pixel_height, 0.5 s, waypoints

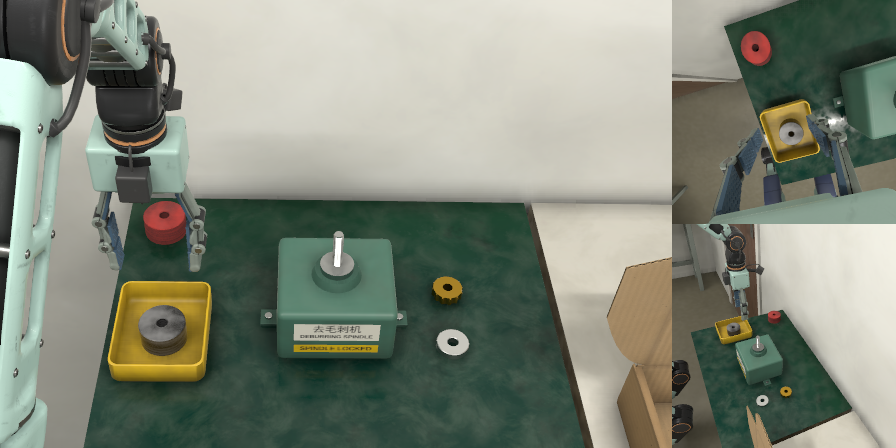R -182 768 722, 0 100 1, 100 0 1, 78. Camera 879, 3 70 71, 100 -4 0

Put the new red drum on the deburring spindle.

R157185087499504500500
